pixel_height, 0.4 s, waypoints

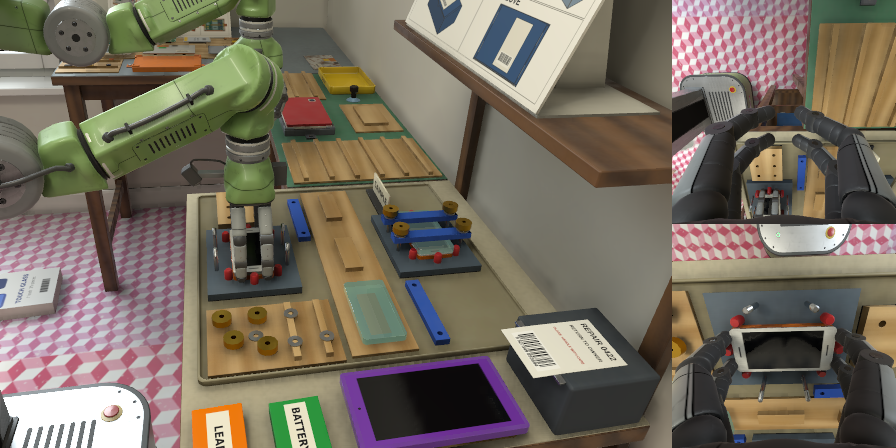R -105 476 710, 0 100 0, -20 0 98, 113, tips 18 -65 148, 18 64 148, -18 64 148, -18 -65 148. L -130 391 1037, 0 100 0, 99 0 17, 21, tips 19 19 147, 18 -18 146, -18 -18 146, -18 18 146. Base. Camera 512, 3 52 85, 100 -5 0

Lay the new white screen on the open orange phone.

R250247033500500500486t500500500i500499500m500499500r500501500 L258114121t500500500i500500500m500500500r500500500
